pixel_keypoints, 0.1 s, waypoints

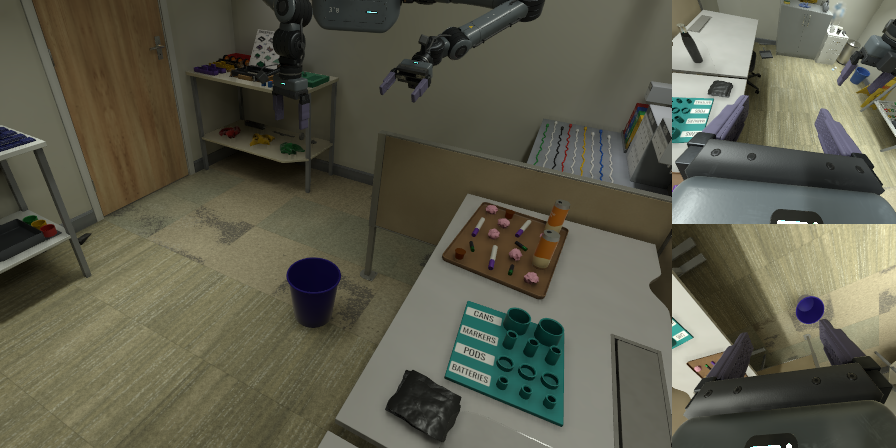R -132 -306 1172, -4 83 56, -74 -40 54, 94. L 182 -382 1161, -56 74 -38, -80 -36 47, 94. Base. Camera 1581, 4 -83 -56

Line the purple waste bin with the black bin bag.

R453280501468351501442336501 L581266500544297500579309500 B563495556
